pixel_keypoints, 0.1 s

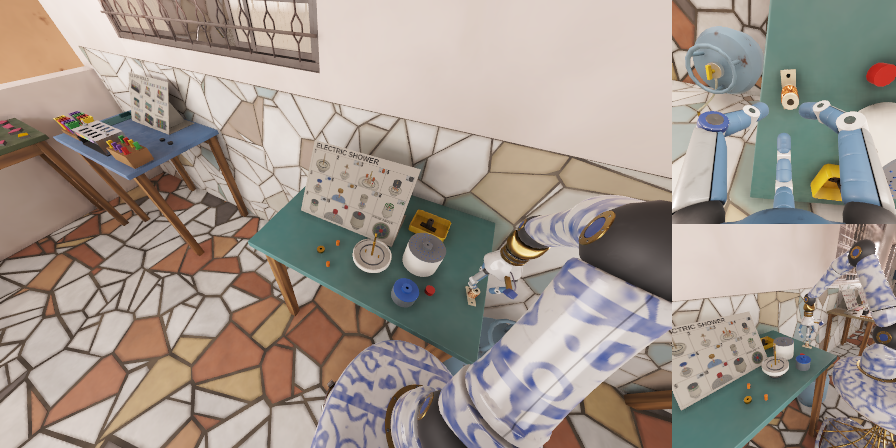R 454 182 690, 0 66 75, -67 -56 49, 41, tips 0 -29 147, 25 14 146, -25 14 147. Base. Camera 1528, 0 -66 -75

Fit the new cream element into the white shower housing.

R668562489658605486635581493t500500500i500500500m500500500 B500500500
